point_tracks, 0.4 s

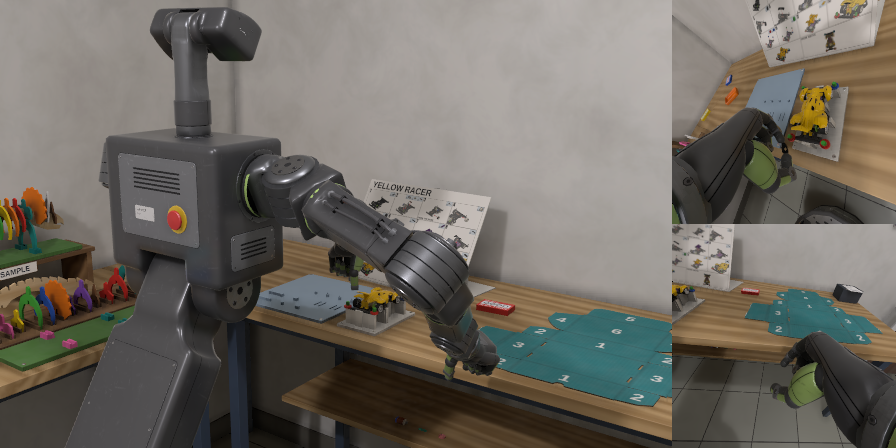R 237 281 1483, -18 72 67, 80 -29 53, 17, tips 15 24 124, 15 70 125, 7 44 74, -10 40 66, -21 39 60. L 39 151 1796, -1 97 23, 9 23 -97, 10, tips 18 -29 107, 18 -63 108, 6 -45 65, -10 -42 58, -21 -42 52. Base. Camera 664, 0 -97 -23
0: (477.0, 329.6, 1.403)
1: (450.9, 372.5, 1.473)
2: (464.8, 365.0, 1.493)
3: (0.015, 0.024, 0.124)
4: (0.015, 0.070, 0.125)
5: (0.007, 0.044, 0.074)
6: (-0.010, 0.040, 0.066)
7: (-0.021, 0.039, 0.060)
10: (352.3, 237.7, 1.769)
11: (352.4, 289.5, 1.782)
12: (351.0, 285.6, 1.811)
13: (0.018, -0.029, 0.107)
14: (0.018, -0.063, 0.108)
15: (0.006, -0.045, 0.065)
16: (-0.010, -0.042, 0.058)
17: (-0.021, -0.042, 0.052)
base: (0.000, 0.000, 0.000)

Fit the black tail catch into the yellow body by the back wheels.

0: (477.3, 330.2, 1.401)
1: (451.2, 373.1, 1.472)
2: (465.1, 365.6, 1.491)
5: (0.006, 0.043, 0.073)
7: (-0.021, 0.039, 0.059)
10: (353.2, 242.5, 1.775)
11: (355.0, 293.3, 1.793)
12: (351.4, 290.9, 1.811)
13: (0.018, -0.033, 0.105)
14: (0.019, -0.058, 0.106)
15: (0.006, -0.044, 0.065)
16: (-0.011, -0.042, 0.057)
